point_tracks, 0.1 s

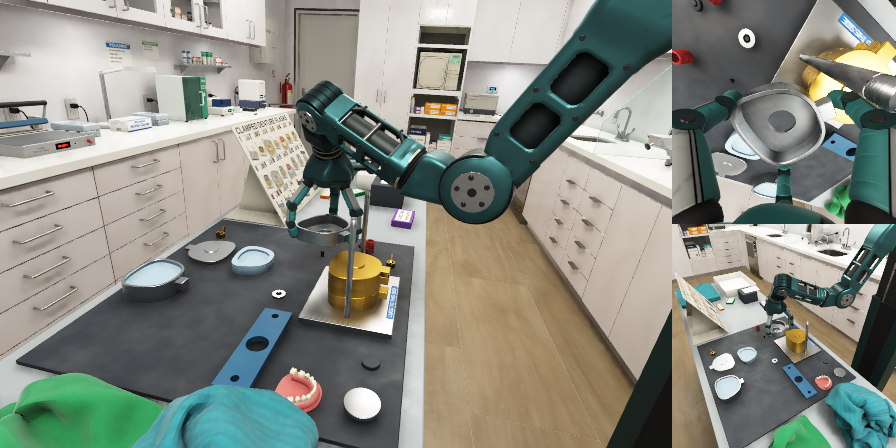R -18 8 729, -5 93 36, -20 35 -92, 110, tips 0 -62 153, 55 32 152, -56 32 152. Base. Camera 1287, 5 -92 -38
0: (328.1, 167.2, 0.685)
1: (332.4, 216.1, 0.788)
2: (318.0, 239.7, 0.669)
3: (0.000, -0.062, 0.153)
4: (0.055, 0.032, 0.152)
5: (-0.056, 0.032, 0.152)
base: (0.000, 0.000, 0.000)

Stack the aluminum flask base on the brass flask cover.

0: (330.5, 169.2, 0.664)
1: (329.4, 219.9, 0.761)
2: (326.3, 243.0, 0.654)
3: (0.000, -0.026, 0.148)
4: (0.008, 0.004, 0.140)
5: (-0.008, 0.005, 0.141)
